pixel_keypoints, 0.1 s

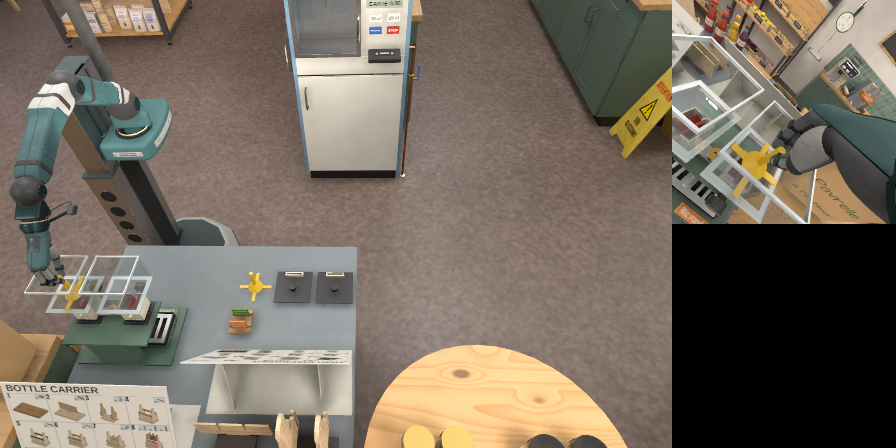R -741 140 1190, 6 67 74, 2 74 -67, 6, tips 15 38 125, 24 59 125, 7 58 126. Base. Camera 2067, -5 -64 -76

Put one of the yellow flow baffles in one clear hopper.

R200535500226571498224580503t500507498i500496499m500495498 B500500500
